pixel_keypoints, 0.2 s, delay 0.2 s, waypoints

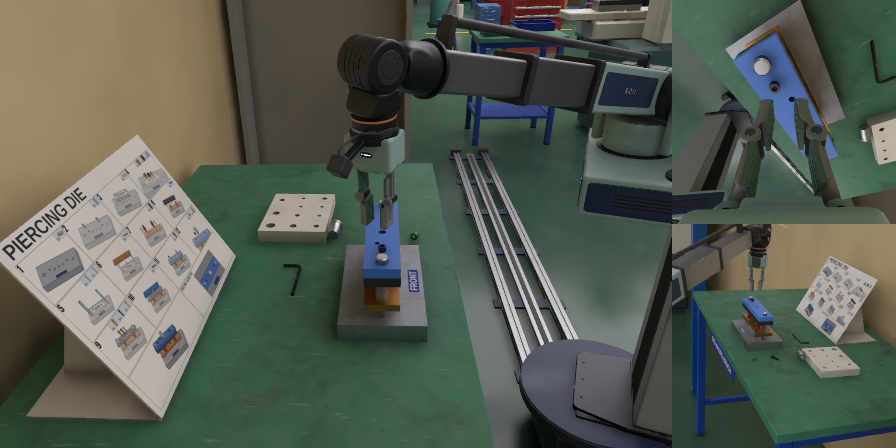R 62 -13 808, 7 86 50, -86 -21 47, 20. Base. Camera 556, -4 -89 -46

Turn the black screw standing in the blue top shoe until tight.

R540377503553488514527491486 B500500500
